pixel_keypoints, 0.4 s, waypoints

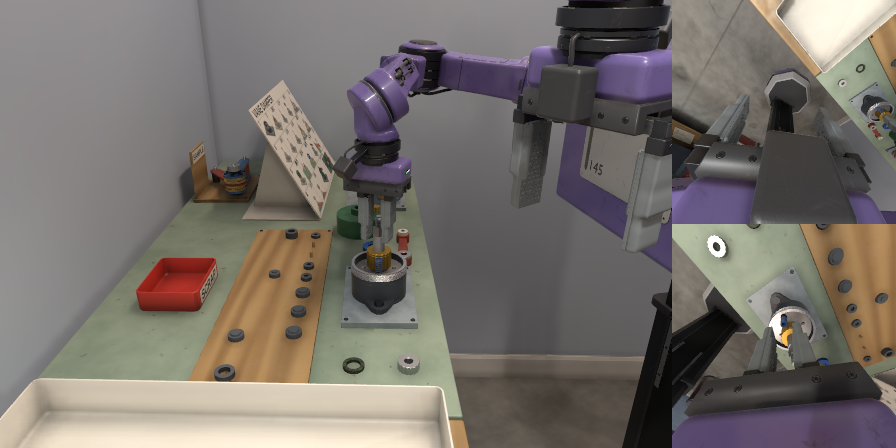R 66 13 861, 3 91 41, -91 -15 39, 25. L 194 -11 427, 3 92 40, -51 -33 80, 94. Base. Camera 500, -3 -91 -41

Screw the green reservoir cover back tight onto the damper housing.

R533351584550457568517446591 L765242501 B500500500
